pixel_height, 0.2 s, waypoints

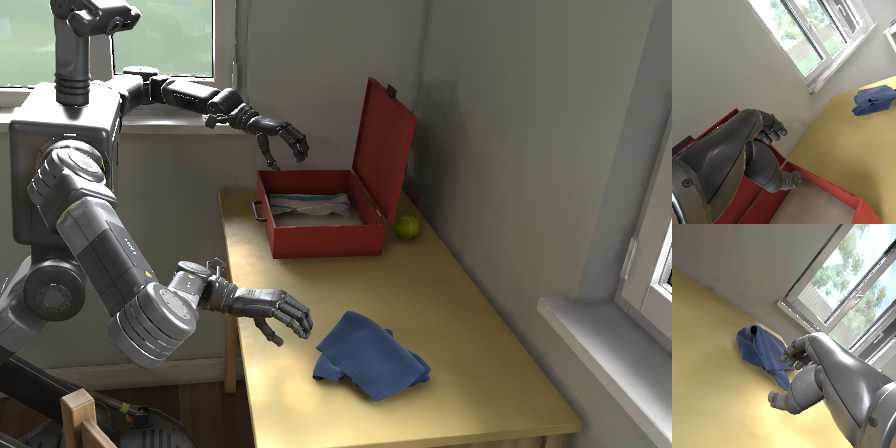R -27 758 1088, 59 81 -5, 80 -59 -7, 50, tips 15 14 124, 21 79 125, 4 79 125, -12 80 122, -27 82 109. L -75 568 1538, 51 82 -26, -72 58 39, 60, tips 15 -9 124, 21 -84 125, 4 -84 125, -13 -84 121, -28 -86 110. Base. Camera 818, 3 43 90, 100 -8 0

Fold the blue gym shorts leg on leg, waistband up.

R293336052500503497499t500500500i500501500m500500500r500500500l500501500 L285164253496508495501t501500500i500501500m500500500r500500500l500501500 B500501500
